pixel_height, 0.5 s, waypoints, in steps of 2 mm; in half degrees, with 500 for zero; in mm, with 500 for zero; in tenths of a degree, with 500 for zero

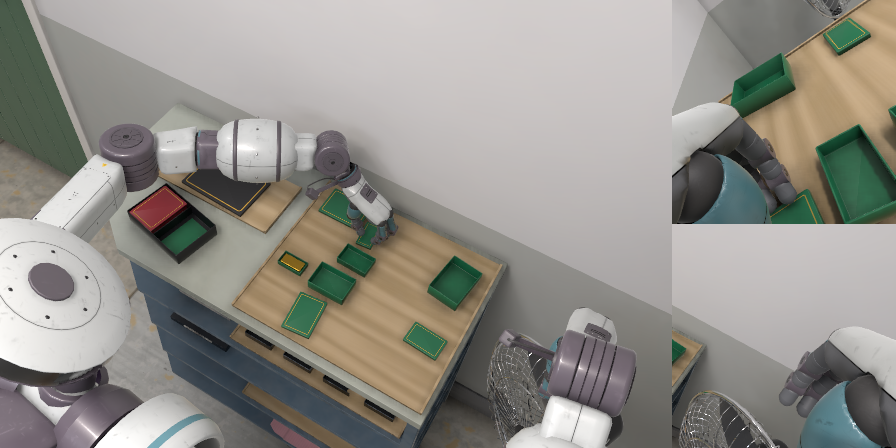R 372 950 418, 0 100 0, 61 0 79, 76, tips 22 10 153, 30 107 155, 6 106 155. L 121 1374 951, 2 100 2, -89 0 45, 22, tips 22 -38 152, 30 -79 154, 6 -82 155. Base. Camera 2267, 2 81 58, 100 -3 0

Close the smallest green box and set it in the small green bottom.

R561365659500500500501t500500500i500500500m500500500 L366221472500501500485t501492498i500503499m500504499 B500500500
